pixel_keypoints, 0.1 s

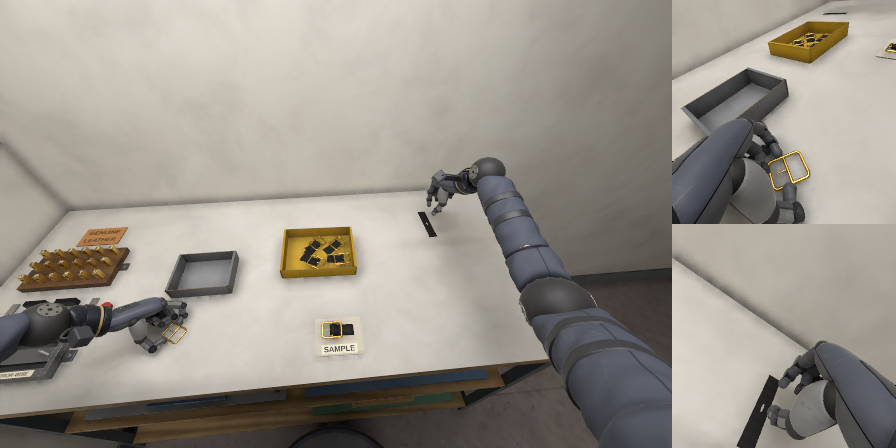R 297 -52 805, -11 71 70, -13 -71 70, 12, tips 15 27 124, 16 66 125, 6 44 74, -10 40 66, -22 39 60. L -379 257 615, 39 76 52, -45 65 -61, 21, tips 18 -21 106, 17 -70 108, 7 -45 63, -10 -42 56, -22 -42 51. Base. Head 0 46. Camera 617, 0 -69 -72

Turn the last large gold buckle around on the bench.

R610425501596480497591466505t500500499i499501500m499500500r500500500l500500499 L290619488327672499336656484t499495499i501507498m500500500r500500500l500500500 B500500500
